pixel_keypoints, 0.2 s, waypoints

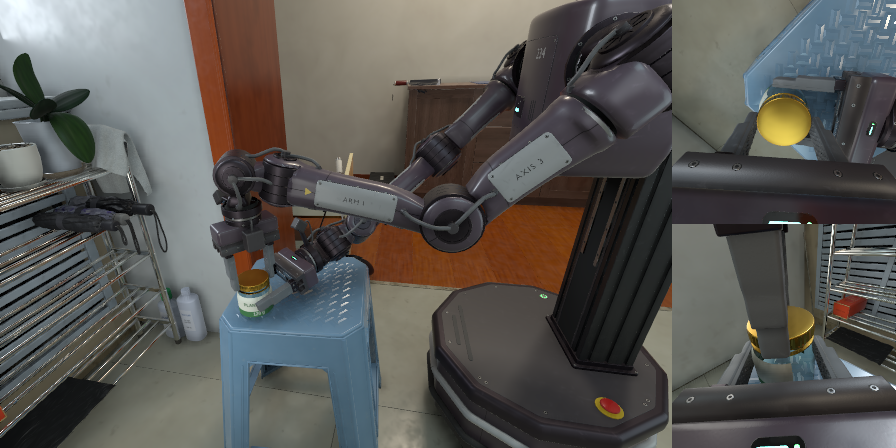R -163 142 661, -75 47 -46, -63 -31 71, 66. L -161 102 643, 3 91 42, 81 -27 53, 61. Camera 901, -3 -91 -42

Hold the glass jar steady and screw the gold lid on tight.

R466559500427619506409592495 L408493501433568497398586505
